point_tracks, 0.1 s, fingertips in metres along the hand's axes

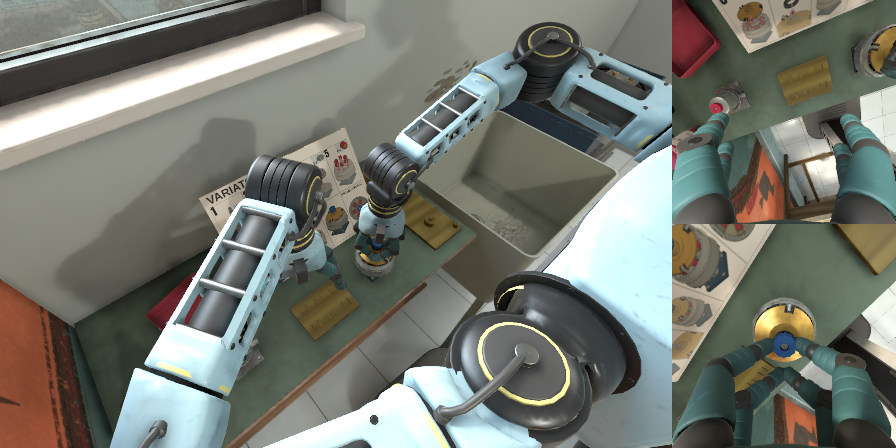R 84 52 706, -1 62 78, 98 15 -10, 17, tips 19 -16 129, 19 17 131, -19 4 130, -19 -4 130. L -60 99 546, -2 63 78, 95 -24 21, 112, tips 19 67 131, 19 -66 131, -19 -66 131, -19 66 131. Base. Camera 684, 1 -63 -78
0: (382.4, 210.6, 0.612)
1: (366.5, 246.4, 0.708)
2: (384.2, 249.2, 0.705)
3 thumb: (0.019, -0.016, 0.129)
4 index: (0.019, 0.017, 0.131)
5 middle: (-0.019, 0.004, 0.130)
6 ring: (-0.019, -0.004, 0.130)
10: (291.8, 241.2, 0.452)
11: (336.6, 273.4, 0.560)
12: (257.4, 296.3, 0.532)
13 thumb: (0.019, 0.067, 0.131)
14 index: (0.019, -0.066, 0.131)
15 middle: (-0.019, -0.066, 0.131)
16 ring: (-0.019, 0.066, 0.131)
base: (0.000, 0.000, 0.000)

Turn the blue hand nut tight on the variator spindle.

0: (379.6, 211.6, 0.617)
1: (367.9, 247.1, 0.713)
2: (378.0, 250.5, 0.708)
3 thumb: (0.019, 0.014, 0.111)
4 index: (0.019, -0.029, 0.096)
5 middle: (-0.019, -0.035, 0.092)
6 ring: (-0.019, 0.035, 0.091)
10: (291.3, 241.2, 0.452)
11: (336.3, 273.4, 0.560)
12: (257.2, 296.3, 0.532)
13 thumb: (0.018, 0.067, 0.131)
